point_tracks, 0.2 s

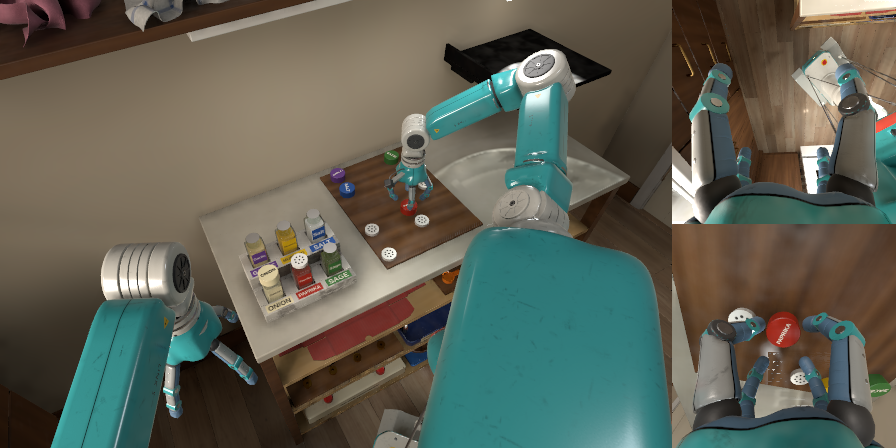R 202 -76 1171, 5 66 75, 4 -75 66, 57, tips 0 -35 123, 35 0 123, 0 35 123, -35 0 124. L -185 194 603, 5 66 75, 36 -71 60, 126, tips 0 73 123, 73 0 123, 0 -73 123, -73 0 123. Base. Camera 1659, -5 -66 -75
0: (411.3, 162.2, 1.082)
1: (408.9, 205.7, 1.146)
2: (406.9, 186.0, 1.197)
3: (0.000, -0.035, 0.123)
4: (0.035, 0.000, 0.123)
5: (0.000, 0.035, 0.123)
6: (-0.035, 0.000, 0.124)
10: (177.4, 317.4, 0.514)
11: (231.4, 315.9, 0.647)
12: (174.8, 409.0, 0.559)
13: (0.000, 0.073, 0.123)
14: (0.073, 0.000, 0.123)
15: (0.000, -0.073, 0.123)
16: (-0.073, 0.000, 0.123)
base: (0.000, 0.000, 0.000)

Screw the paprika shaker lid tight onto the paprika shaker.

0: (411.1, 166.3, 1.091)
1: (408.6, 209.1, 1.156)
2: (406.6, 189.1, 1.207)
4: (0.035, 0.000, 0.124)
5: (0.000, 0.036, 0.123)
10: (177.4, 317.5, 0.514)
11: (231.3, 316.0, 0.648)
12: (174.8, 409.0, 0.559)
